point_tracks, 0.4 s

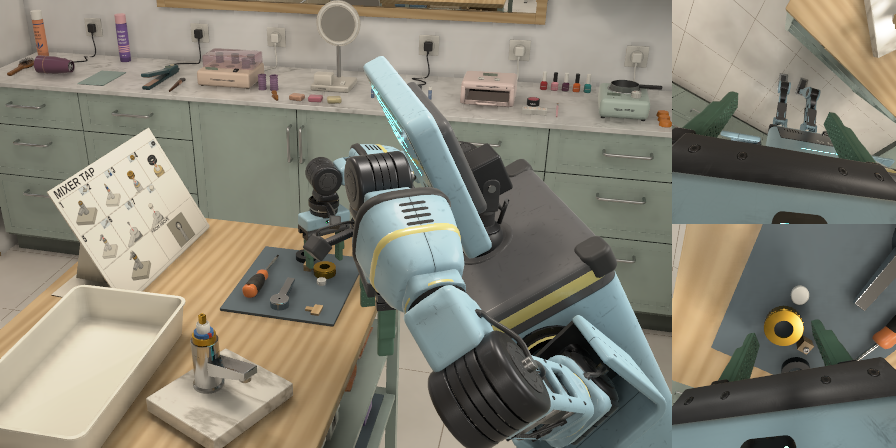R -27 80 1894, 0 90 44, -86 23 -46, 68. L 55 132 1107, 1 89 45, -16 -44 88, 110. Base. Camera 1825, -1 -90 -45
0: (322.9, 210.9, 1.841)
1: (339.6, 252.9, 1.914)
2: (307.0, 262.1, 1.874)
10: (376.1, 242.3, 1.053)
11: (366.1, 295.3, 1.165)
12: (385.2, 347.5, 1.050)
base: (0.000, 0.000, 0.000)

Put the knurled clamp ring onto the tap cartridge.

0: (323.1, 220.4, 1.851)
1: (339.6, 261.7, 1.924)
2: (307.2, 271.1, 1.884)
10: (376.0, 242.3, 1.054)
11: (366.1, 295.3, 1.165)
12: (385.1, 347.5, 1.050)
